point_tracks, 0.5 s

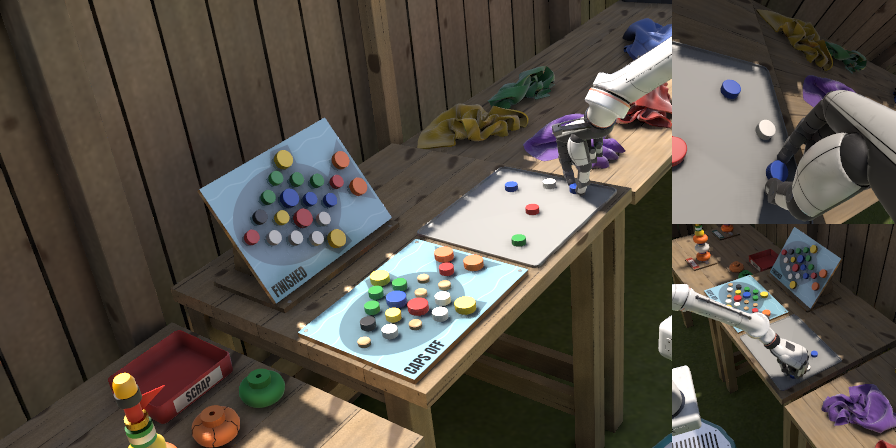R 556 -94 1926, 17 86 48, -18 -45 87, 11, tips 22 43 175, 22 90 177, 9 62 100, -14 57 89, -30 56 80. Base. Camera 1764, -16 -87 -47
0: (573.7, 135.0, 1.869)
1: (578.1, 185.1, 1.912)
2: (572.2, 179.7, 1.940)
3: (0.022, 0.043, 0.175)
4: (0.022, 0.090, 0.177)
5: (0.009, 0.062, 0.100)
6: (-0.014, 0.057, 0.089)
7: (-0.030, 0.056, 0.080)
base: (0.000, 0.000, 0.000)

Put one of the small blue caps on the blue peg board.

0: (573.0, 127.9, 1.859)
1: (576.4, 177.4, 1.908)
2: (572.6, 173.9, 1.925)
3: (0.023, 0.051, 0.173)
4: (0.023, 0.081, 0.175)
5: (0.010, 0.062, 0.092)
6: (-0.015, 0.058, 0.081)
7: (-0.030, 0.058, 0.074)
